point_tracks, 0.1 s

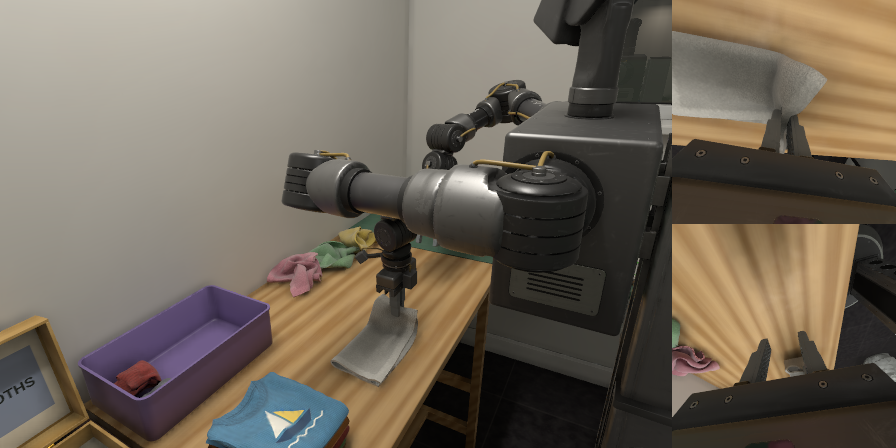R 256 46 1231, -14 99 9, 83 17 -53, 39. L 148 204 1060, 8 90 42, 58 -38 72, 10. Base. Camera 662, -4 -93 -37
0: (433.5, 196.9, 1.221)
1: (416.6, 237.5, 1.247)
2: (436.6, 241.5, 1.216)
10: (395.6, 264.8, 1.009)
11: (399.6, 304.8, 1.070)
12: (393.5, 311.3, 1.049)
base: (0.000, 0.000, 0.000)

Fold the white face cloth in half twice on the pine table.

0: (433.5, 196.9, 1.221)
1: (416.7, 237.5, 1.248)
2: (436.6, 241.5, 1.216)
10: (393.4, 264.2, 1.000)
11: (398.1, 303.9, 1.063)
12: (392.3, 310.4, 1.043)
